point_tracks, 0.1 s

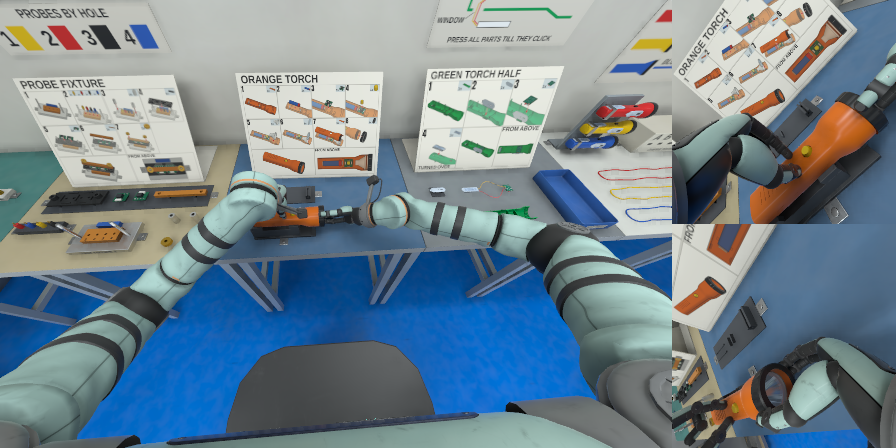R -36 -22 615, -100 4 -4, -3 15 99, 52, tips 10 4 104, 18 69 105, 3 69 105. L -135 -31 583, -1 54 84, 6 84 -54, 3, tips 13 -28 105, 13 -51 105, 6 -37 62. Base. Head -4 48. Camera 1350, 1 -56 -83
0: (365.3, 213.1, 0.620)
1: (321.6, 212.3, 0.580)
2: (322.3, 217.1, 0.651)
3: (0.010, 0.004, 0.104)
4: (0.018, 0.069, 0.105)
5: (0.003, 0.069, 0.105)
10: (272.7, 178.2, 0.483)
11: (282.9, 214.6, 0.577)
12: (283.4, 207.4, 0.590)
13: (0.013, -0.028, 0.105)
14: (0.013, -0.051, 0.105)
15: (0.006, -0.037, 0.062)
base: (0.000, 0.000, 0.000)
head: (-0.066, 0.844)

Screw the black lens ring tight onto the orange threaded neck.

0: (365.0, 212.6, 0.623)
1: (321.5, 210.2, 0.592)
2: (322.2, 218.9, 0.644)
3: (0.014, 0.025, 0.103)
4: (0.017, 0.062, 0.105)
5: (0.004, 0.067, 0.105)
10: (274.4, 182.0, 0.497)
11: (283.7, 217.3, 0.590)
12: (284.2, 211.1, 0.601)
13: (0.015, -0.044, 0.099)
14: (0.014, -0.042, 0.103)
15: (0.006, -0.037, 0.061)
